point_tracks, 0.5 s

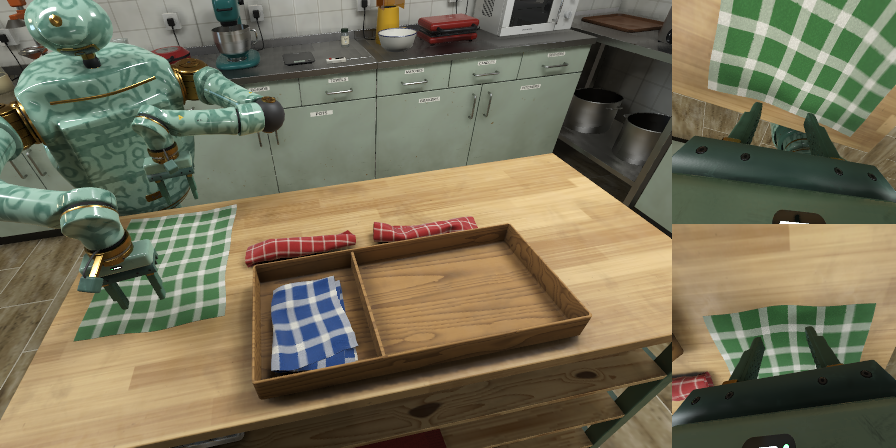R -384 145 701, 6 77 63, -95 24 -21, 58. L -423 -75 970, 5 77 63, -95 23 -21, 59. Base. Camera 606, -6 -77 -63
0: (113.9, 252.6, 0.625)
1: (162.3, 290.5, 0.709)
2: (120.3, 301.8, 0.693)
10: (165.4, 156.7, 0.895)
11: (165.8, 198.9, 0.962)
12: (195.9, 192.6, 0.979)
base: (0.000, 0.000, 0.000)

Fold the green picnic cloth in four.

0: (114.4, 260.7, 0.624)
1: (162.7, 299.3, 0.705)
2: (122.0, 306.1, 0.698)
10: (159.7, 160.6, 0.902)
11: (160.8, 200.6, 0.975)
12: (190.3, 196.8, 0.982)
